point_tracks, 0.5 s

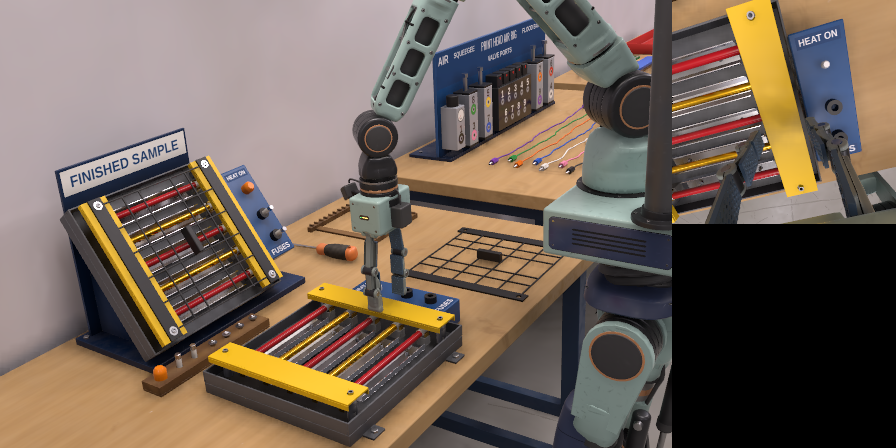R 88 116 1422, 9 93 35, 60 -33 73, 62. Base. Camera 714, -8 -93 -36
0: (381.1, 225.3, 1.380)
1: (372.7, 299.5, 1.392)
2: (398.9, 280.9, 1.452)
base: (0.000, 0.000, 0.000)

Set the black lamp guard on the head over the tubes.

0: (380.5, 212.0, 1.372)
1: (372.3, 286.7, 1.384)
2: (398.6, 268.5, 1.444)
